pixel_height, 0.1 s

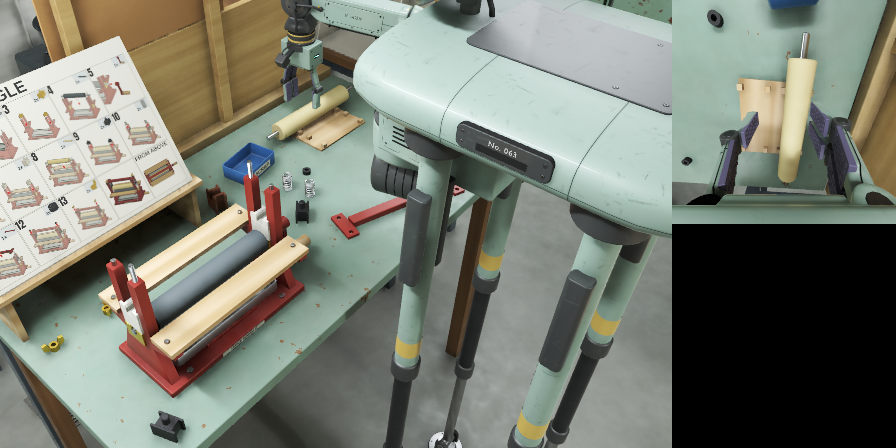R -78 823 1364, 0 100 -1, -81 0 59, 65. Base. Camera 928, 0 67 74, 100 0 0

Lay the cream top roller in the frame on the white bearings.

R308092092501509500500 B500500500
